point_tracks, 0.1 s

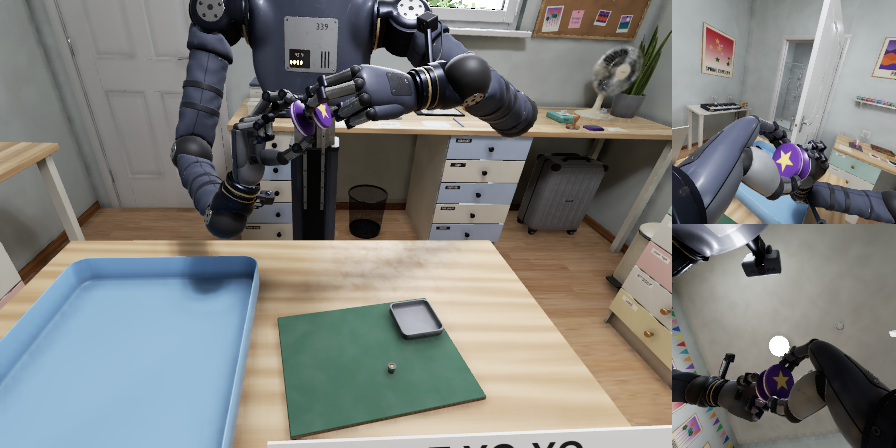R -58 -160 550, 85 -25 -46, -31 -95 -6, 48, tips 16 17 124, 23 82 128, 6 79 125, -10 43 56, -22 42 51. L -23 -175 530, -84 26 47, 47 -5 88, 47, tips 15 -13 124, 24 -75 126, 6 -76 125, -10 -41 57, -22 -41 52. Base. Camera 504, 4 -85 -52
0: (241.9, 147.8, 0.605)
1: (304.9, 142.2, 0.552)
2: (291.0, 99.9, 0.548)
3: (0.016, 0.017, 0.124)
4: (0.023, 0.082, 0.128)
5: (0.006, 0.079, 0.125)
6: (-0.010, 0.043, 0.056)
7: (-0.022, 0.042, 0.051)
10: (393.4, 70.4, 0.474)
11: (330.7, 112.2, 0.559)
12: (308.0, 101.7, 0.500)
13: (0.015, -0.013, 0.124)
14: (0.024, -0.075, 0.126)
15: (0.006, -0.076, 0.125)
16: (-0.010, -0.041, 0.057)
17: (-0.022, -0.041, 0.052)
base: (0.000, 0.000, 0.000)

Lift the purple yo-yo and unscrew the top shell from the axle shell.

0: (240.9, 146.5, 0.604)
1: (298.0, 134.0, 0.540)
2: (295.2, 104.7, 0.557)
3: (0.016, 0.049, 0.115)
4: (0.023, 0.079, 0.128)
5: (0.006, 0.053, 0.115)
10: (395.5, 70.8, 0.474)
11: (328.2, 106.6, 0.552)
12: (314.5, 109.0, 0.506)
13: (0.018, -0.051, 0.114)
14: (0.022, -0.054, 0.120)
15: (0.005, -0.057, 0.119)
16: (-0.011, -0.042, 0.057)
17: (-0.021, -0.041, 0.052)
